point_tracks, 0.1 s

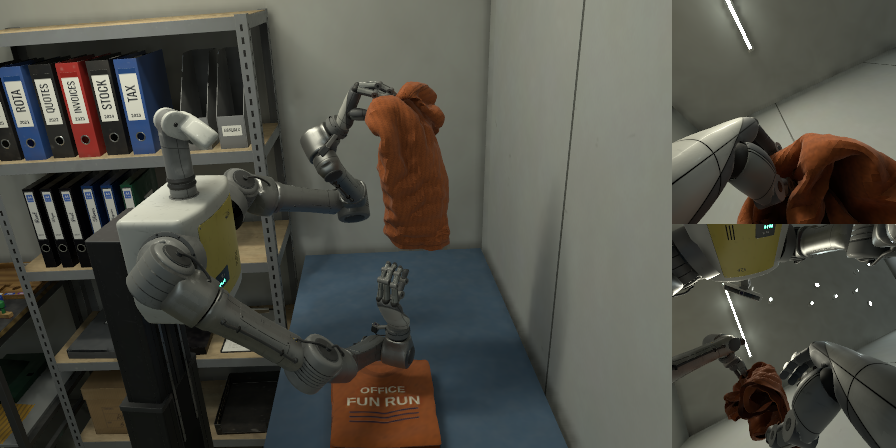R 159 121 1428, 28 -95 12, -50 -25 -83, 66, tips 12 10 134, 25 92 135, 6 92 135, -11 93 131. L 132 -297 1316, 96 1 -28, 10 92 38, 5, tips 16 -34 135, 25 -54 136, 8 -55 137, -12 -52 132. Base. Camera 1077, -7 -92 -40
0: (383.7, 314.8, 1.413)
1: (402.9, 272.8, 1.463)
2: (389.2, 266.7, 1.392)
3: (0.012, 0.010, 0.134)
4: (0.025, 0.092, 0.135)
5: (0.006, 0.092, 0.135)
6: (-0.011, 0.093, 0.131)
10: (342.1, 101.2, 1.350)
11: (390.8, 103.7, 1.320)
12: (390.1, 93.3, 1.311)
13: (0.016, -0.034, 0.135)
14: (0.025, -0.054, 0.136)
15: (0.008, -0.055, 0.137)
16: (-0.012, -0.052, 0.132)
base: (0.000, 0.000, 0.000)

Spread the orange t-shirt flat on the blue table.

0: (385.6, 314.9, 1.406)
1: (405.4, 273.0, 1.456)
2: (391.7, 266.5, 1.385)
3: (0.012, 0.009, 0.134)
5: (0.006, 0.093, 0.135)
10: (343.7, 98.5, 1.358)
11: (391.0, 100.7, 1.317)
12: (390.4, 92.1, 1.310)
13: (0.021, -0.079, 0.113)
14: (0.019, -0.030, 0.124)
15: (0.005, -0.039, 0.128)
16: (-0.011, -0.045, 0.129)
